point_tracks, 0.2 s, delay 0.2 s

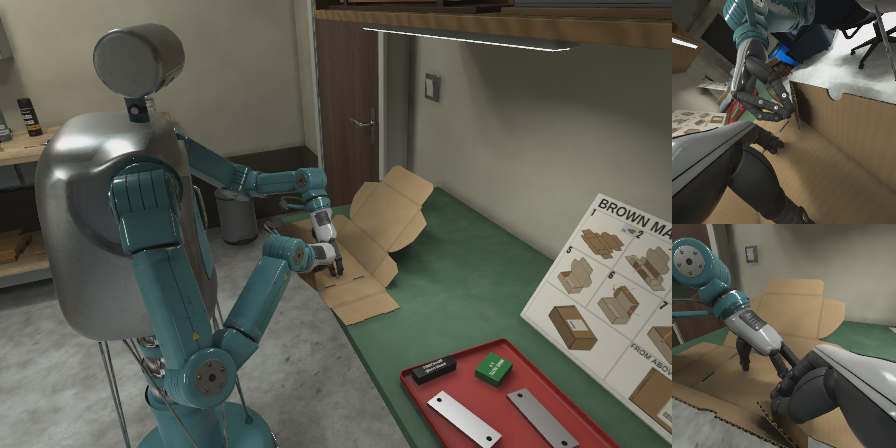R -57 103 1112, -22 42 88, 91 -23 34, 0, tips 14 39 124, 21 48 125, 4 49 125. L -21 99 1195, 14 88 46, -33 -40 86, 96, tips 12 11 123, 21 -105 125, 3 -106 125. Base. Camera 1496, -5 -89 -46
0: (321.4, 246.3, 1.007)
1: (308.3, 265.6, 1.109)
2: (315.7, 263.5, 1.115)
3: (0.014, 0.039, 0.124)
4: (0.021, 0.048, 0.125)
5: (0.004, 0.049, 0.125)
10: (320.1, 220.6, 1.139)
11: (320.5, 250.4, 1.244)
12: (334.4, 270.7, 1.145)
13: (0.012, 0.011, 0.123)
14: (0.021, -0.105, 0.125)
15: (0.003, -0.106, 0.125)
base: (0.000, 0.000, 0.000)

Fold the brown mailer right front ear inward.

0: (321.9, 246.8, 1.008)
1: (308.7, 266.1, 1.110)
2: (316.2, 264.0, 1.116)
3: (0.014, 0.042, 0.123)
4: (0.022, 0.050, 0.125)
5: (0.004, 0.049, 0.124)
10: (320.0, 223.8, 1.142)
11: (319.9, 252.6, 1.249)
12: (333.6, 273.8, 1.150)
13: (0.015, 0.011, 0.123)
15: (0.004, -0.105, 0.125)
